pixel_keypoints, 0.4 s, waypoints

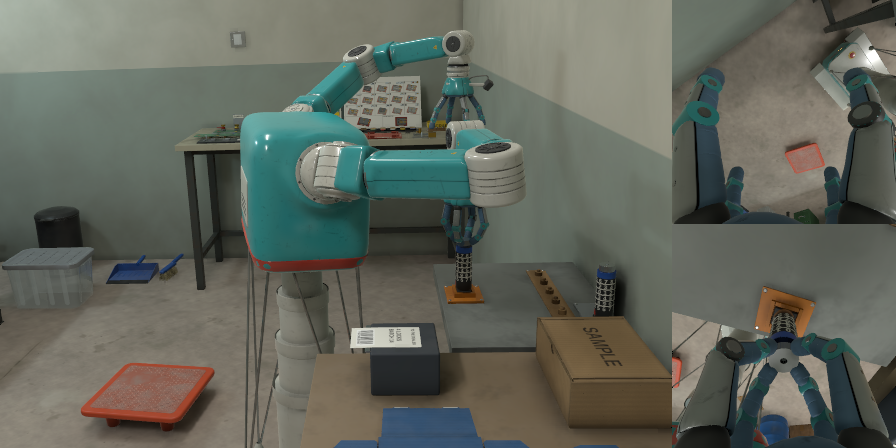R 270 30 1504, 3 96 27, -52 25 -82, 22, tips 0 -18 123, 18 0 122, 0 17 123, -18 0 123. L 334 -276 1961, 4 96 27, 19 26 -95, 126, tips 0 73 123, 73 0 123, 0 -73 123, -73 0 123. Base. Camera 583, -4 -96 -28

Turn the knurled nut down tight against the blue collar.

R627437499633519489620520510t500507497i489500495m500488494r512500494 L620283500 B500500500
